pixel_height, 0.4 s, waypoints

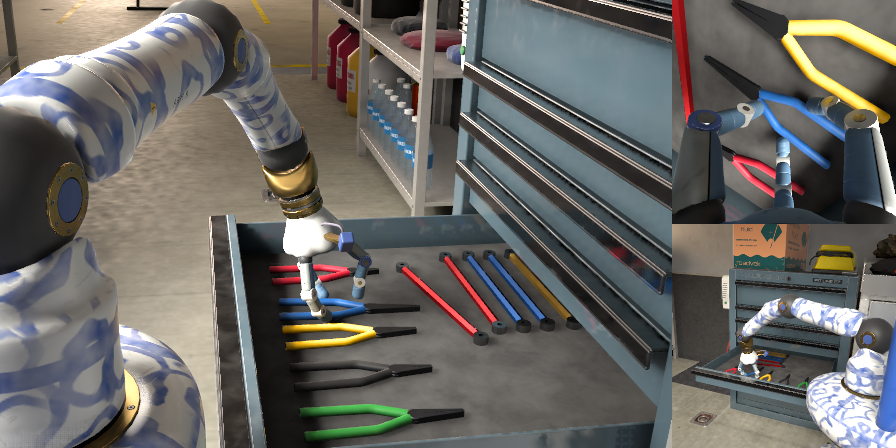R 10 552 1103, 31 95 3, -95 31 -9, 56, tips 0 -35 146, 34 17 146, -31 16 146. Camera 574, 1 36 93, 100 -2 0

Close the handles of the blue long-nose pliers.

R334291033500500500515t500490501i505505500m492507500
